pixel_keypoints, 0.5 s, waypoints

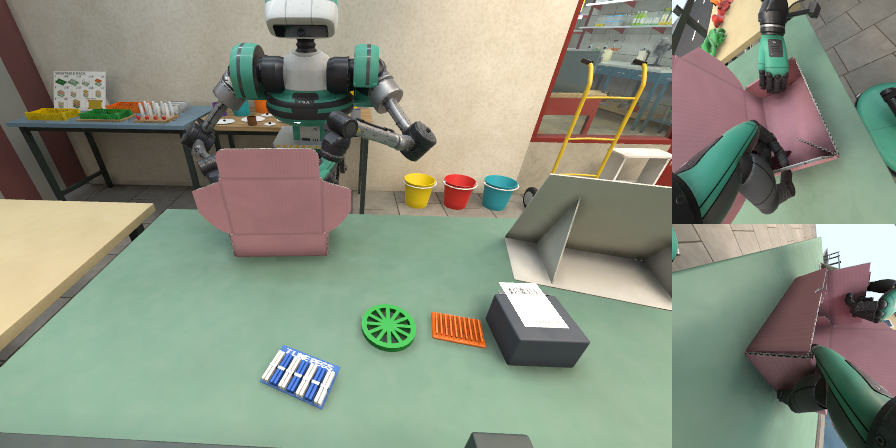R -275 31 883, -9 99 -9, 100 8 -4, 4, tips 10 42 124, 21 60 124, 4 61 124, -12 62 121, -27 64 109. L -34 -57 850, 26 78 56, 93 -36 7, 0, tips 16 -30 110, 21 -44 105, 7 -45 63, -10 -44 58, -21 -42 51. Base. Camera 1297, 1 -85 -53

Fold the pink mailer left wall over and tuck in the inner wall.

R410459507404520509409520509t507525489i499492498m500497499r500497499l500500500 L489398482504455484494460483t501503500i500498500m500500500l500500500 B500500500
